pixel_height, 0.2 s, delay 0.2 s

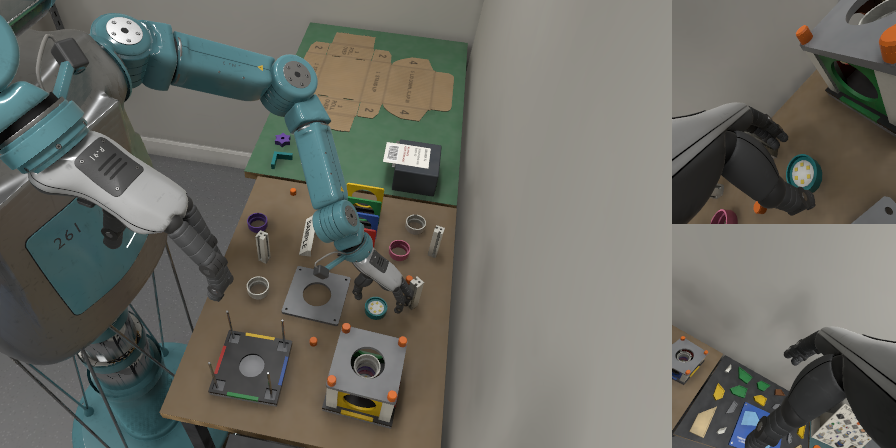R -146 405 298, 0 100 0, 92 0 -38, 96, tips 15 -12 123, 21 106 124, 4 106 125. L 118 952 602, 0 100 0, -95 0 30, 70, tips 15 -4 125, 21 -89 126, 4 -90 125. Base. Camera 997, 2 76 65, 100 -3 0

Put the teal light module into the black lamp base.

L376304024500499499487t500494500i500507500m500508500
